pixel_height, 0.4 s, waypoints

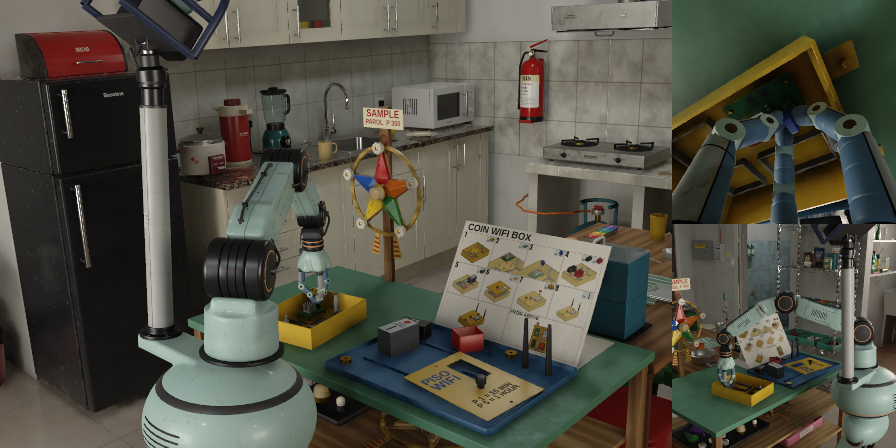R -91 752 1996, 0 100 0, 99 0 -11, 2, tips 0 -5 145, 14 8 145, -5 3 146. Base. Camera 804, -1 26 97, 100 5 0

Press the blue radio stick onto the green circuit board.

R315300045499500500539t500528478i465479468m535479463 B500500500
